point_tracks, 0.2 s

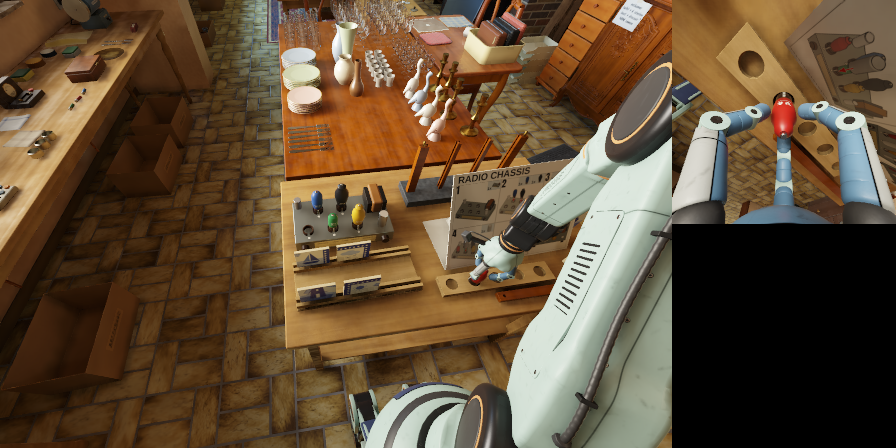R 411 134 759, 0 58 81, 86 -41 30, 37, tips 0 -26 146, 23 14 146, -23 13 146. Base. Camera 769, 0 -59 -81
0: (503.5, 249.2, 0.662)
1: (474.5, 275.6, 0.751)
2: (488.8, 266.3, 0.768)
3: (0.000, -0.026, 0.146)
4: (0.023, 0.014, 0.146)
5: (-0.023, 0.013, 0.146)
base: (0.000, 0.000, 0.000)

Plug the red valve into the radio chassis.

0: (501.1, 251.1, 0.671)
1: (473.4, 276.5, 0.761)
2: (486.3, 268.2, 0.776)
3: (0.000, -0.028, 0.147)
4: (0.024, 0.014, 0.147)
5: (-0.024, 0.014, 0.147)
